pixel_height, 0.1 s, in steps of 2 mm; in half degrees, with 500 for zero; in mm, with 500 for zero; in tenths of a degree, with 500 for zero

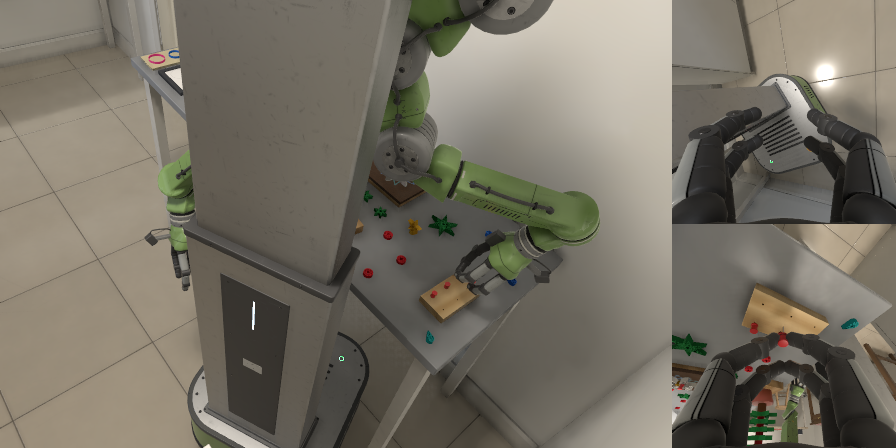R 375 766 602, -39 91 15, -38 -1 -93, 4, tips 18 -11 146, 18 10 145, -18 6 144, -18 -5 145. L -230 1031 733, 9 91 -41, -44 41 80, 50, tips 18 33 147, 18 -33 147, -18 -33 147, -18 33 147. Base. Camera 1630, 10 73 68, 99 -13 0

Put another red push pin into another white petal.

R478254438502494505496t500508497i500489495m500491496r500508496 L188277300500500500501t500500500i500500500m500500500r500500500 B500500500
